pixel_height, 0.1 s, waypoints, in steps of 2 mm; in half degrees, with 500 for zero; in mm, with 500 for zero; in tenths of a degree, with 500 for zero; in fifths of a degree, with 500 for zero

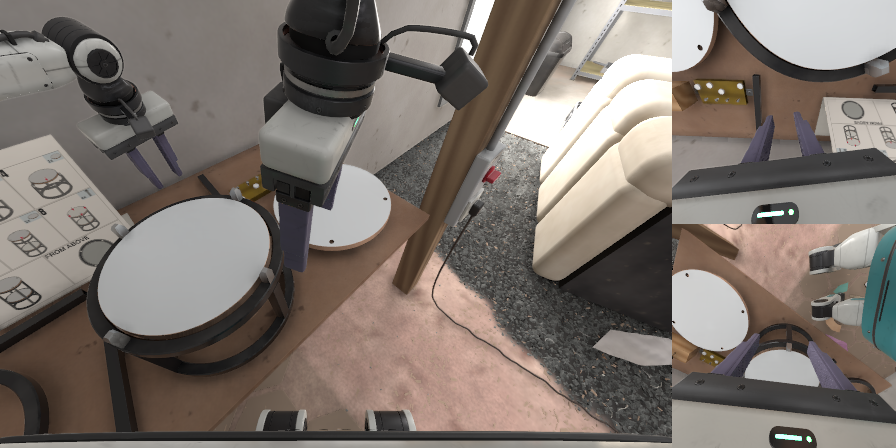R -30 244 200, -15 99 5, -30 1 -95, 90. L -377 360 443, -17 96 20, -58 7 -81, 37. Base. Head 0 50. Camera 1160, 0 77 64, 100 0 0

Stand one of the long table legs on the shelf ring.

R312225460499499500500 L176176389504505506500 B500500500 E495499
